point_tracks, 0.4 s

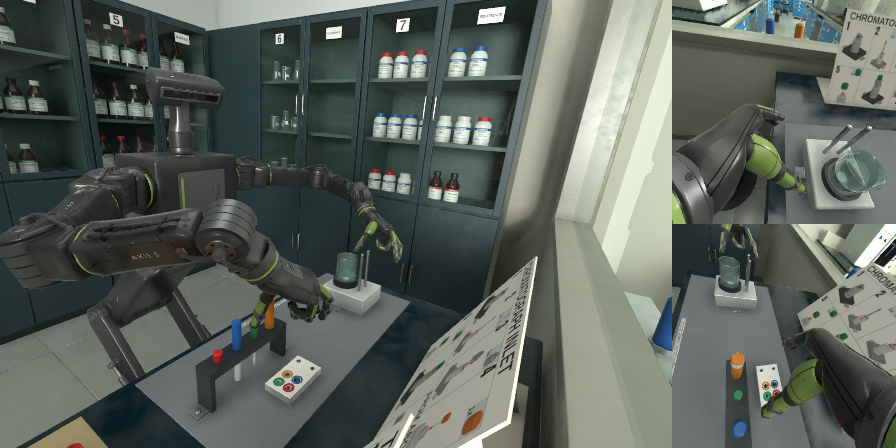R -82 161 563, -16 85 49, 91 -6 41, 96, tips 15 -12 123, 24 102 126, 6 106 125, -10 40 66, -21 39 59. L 120 87 957, -27 87 -41, -95 -18 24, 96, tips 15 12 123, 24 -106 124, 6 -106 125, -10 -40 66, -21 -39 60. Base. Camera 1310, 7 -96 -29
0: (295.6, 260.6, 0.504)
1: (254.9, 321.3, 0.540)
2: (319.3, 309.6, 0.587)
3: (0.015, -0.012, 0.123)
4: (0.024, 0.102, 0.126)
5: (0.006, 0.106, 0.125)
6: (-0.010, 0.040, 0.066)
7: (-0.021, 0.039, 0.059)
10: (383.7, 217.4, 1.006)
11: (356.5, 248.4, 0.971)
12: (394.9, 256.3, 0.943)
13: (0.015, 0.012, 0.123)
14: (0.024, -0.106, 0.124)
15: (0.006, -0.106, 0.125)
16: (-0.010, -0.040, 0.066)
17: (-0.021, -0.039, 0.060)
base: (0.000, 0.000, 0.000)

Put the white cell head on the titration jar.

0: (300.8, 277.7, 0.531)
1: (263.8, 346.8, 0.539)
2: (318.9, 323.9, 0.613)
4: (0.024, 0.106, 0.124)
5: (0.007, 0.106, 0.125)
10: (381.2, 220.0, 1.015)
11: (356.4, 251.5, 0.970)
12: (395.3, 257.2, 0.948)
13: (0.015, 0.013, 0.123)
14: (0.024, -0.107, 0.124)
15: (0.006, -0.107, 0.126)
